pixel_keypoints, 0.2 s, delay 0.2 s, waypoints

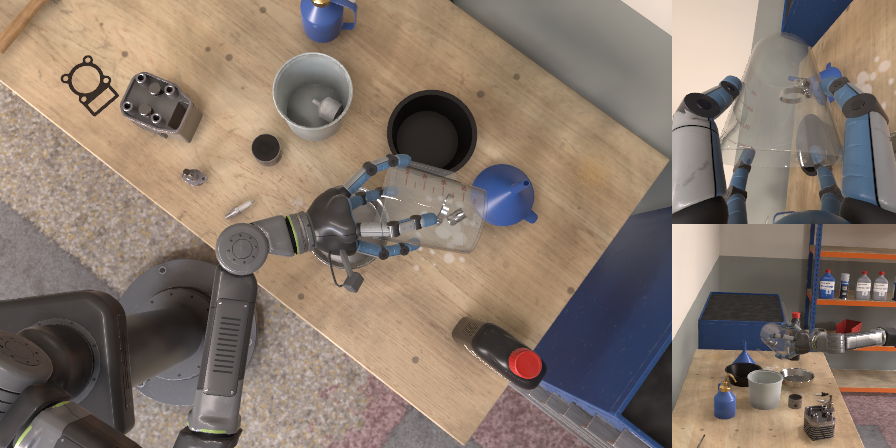R 104 -30 793, 94 -26 21, -29 -35 89, 118, tips 0 -72 149, 67 -3 150, 1 62 150, -67 -3 149. Camera 1807, 0 -10 -99

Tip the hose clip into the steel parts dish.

R479519534565538524548454479t503530501i457489494m496475500r532501500
